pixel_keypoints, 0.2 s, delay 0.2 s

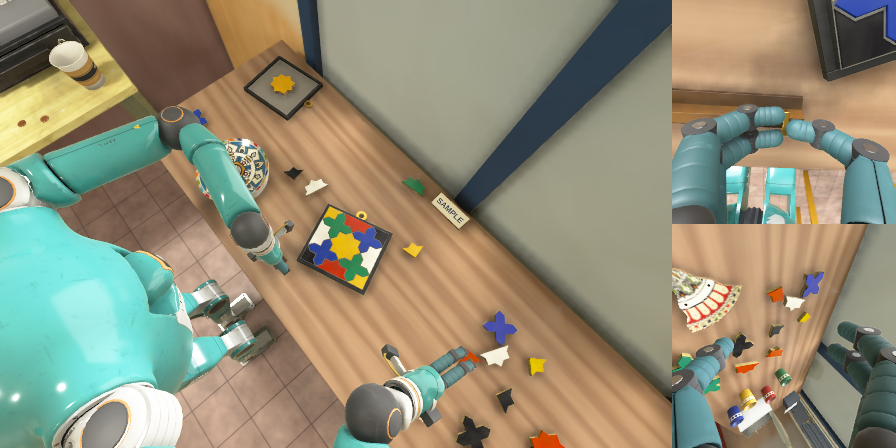R 203 287 573, 66 17 73, 55 -76 -33, 96, tips 0 -59 145, 12 58 146, -12 51 146. L -158 91 812, 3 34 94, 65 70 -27, 1, tips 0 11 129, 12 -8 131, -12 -8 131. Base. Camera 1636, -3 -33 -94

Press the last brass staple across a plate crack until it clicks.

R577751500588754498628700502t500500500i500500500m500500500 L426528482440550486436545483t500497499i500502499m500502499 B500500500
